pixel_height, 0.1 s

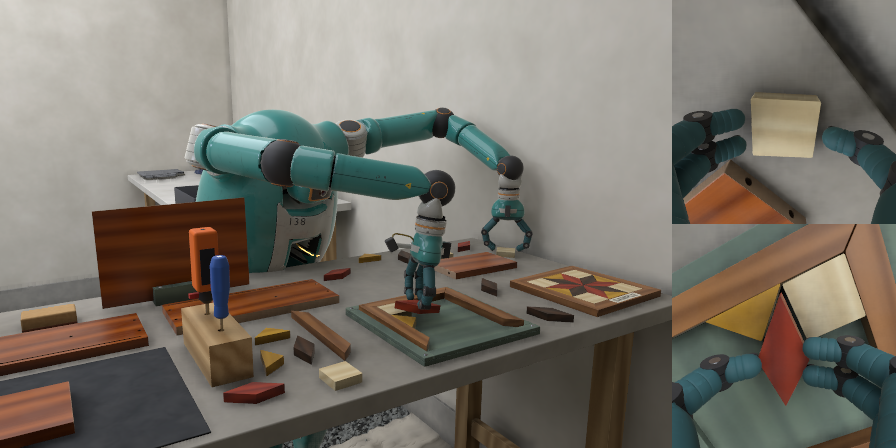R 158 389 1035, -14 99 -4, -10 3 99, 29, tips 0 -25 130, 12 21 131, -12 21 131. L 490 412 1550, 0 100 0, 95 0 -31, 57, tips 0 38 136, 12 -37 137, -12 -37 137. Base. Camera 432, 0 21 98, 100 1 0

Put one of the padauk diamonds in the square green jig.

R417307037500500500485t500514493i500490495m500490495 L504250011500500500503t500501502i500498503m500498503 B500500500
